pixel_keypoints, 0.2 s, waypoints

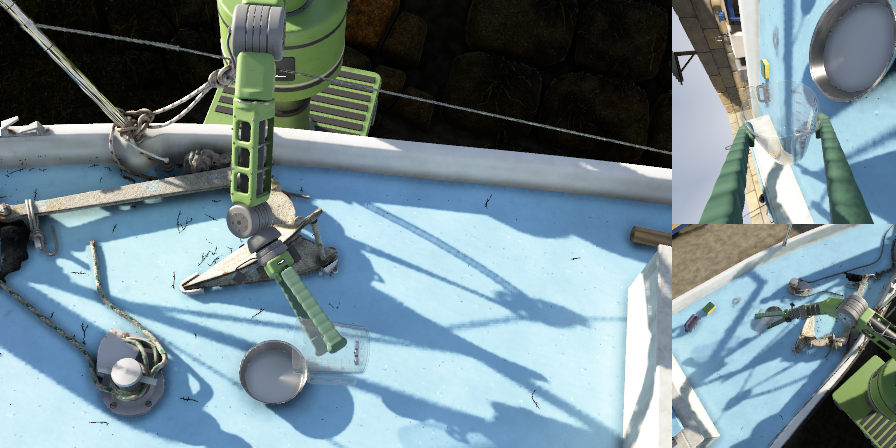R -15 257 1739, 53 85 -5, -21 19 96, 122. Camera 1747, 5 -53 -85

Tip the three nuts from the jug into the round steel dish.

R461609500497679506487682494
